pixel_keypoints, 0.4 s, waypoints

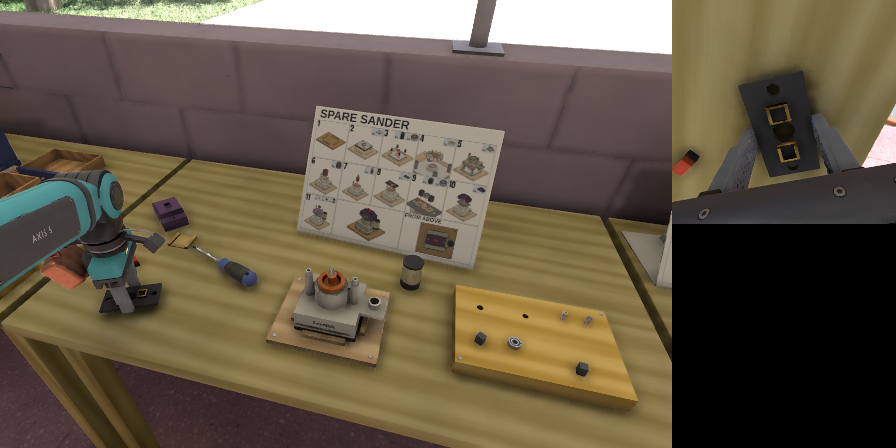R -400 136 756, -1 80 60, 21 59 -78, 55. Camera 1434, 1 -80 -60

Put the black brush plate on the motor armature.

R325460387348529398338565400
